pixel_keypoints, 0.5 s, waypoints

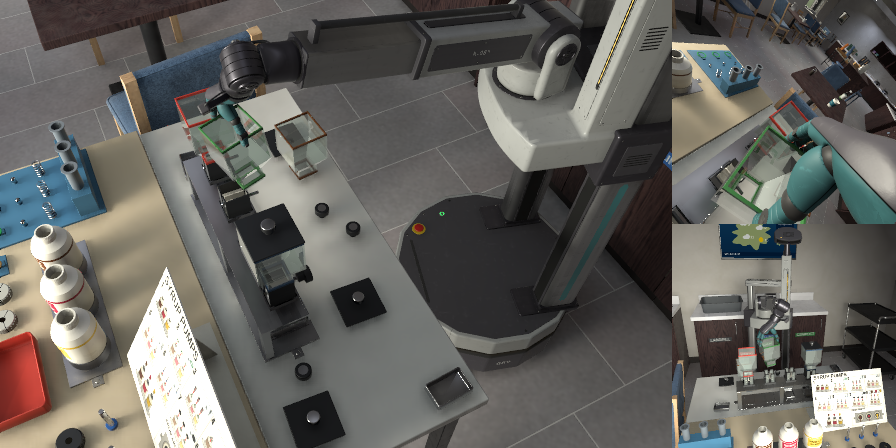R -220 -201 1312, 11 64 76, -60 -56 56, 93, tips 15 -10 122, 22 101 120, 4 99 123, -12 100 120, -28 96 101. Base. Camera 1322, -1 -60 -80

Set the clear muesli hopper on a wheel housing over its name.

R379304504394393510378347503t500540499i498479503m501487500r499492501l500500500 B500500500
